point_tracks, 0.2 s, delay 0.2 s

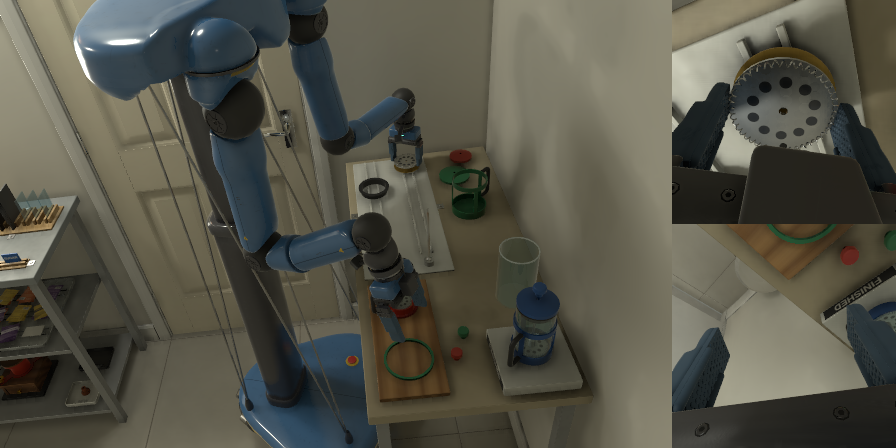R 150 194 1186, 37 80 47, 52 -60 61, 94. L 240 -223 1959, 12 77 63, 87 22 -44, 83. Base. Camera 1136, -12 -77 -63
0: (388.7, 272.7, 1.130)
1: (395.1, 336.7, 1.151)
2: (419.5, 298.3, 1.221)
10: (403.6, 127.2, 1.884)
11: (419.4, 160.4, 1.937)
12: (391.4, 155.3, 1.982)
base: (0.000, 0.000, 0.000)

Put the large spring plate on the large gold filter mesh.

0: (388.6, 272.8, 1.130)
1: (395.0, 336.8, 1.151)
2: (419.4, 298.4, 1.221)
10: (404.0, 130.3, 1.891)
11: (419.1, 163.2, 1.945)
12: (392.4, 158.2, 1.988)
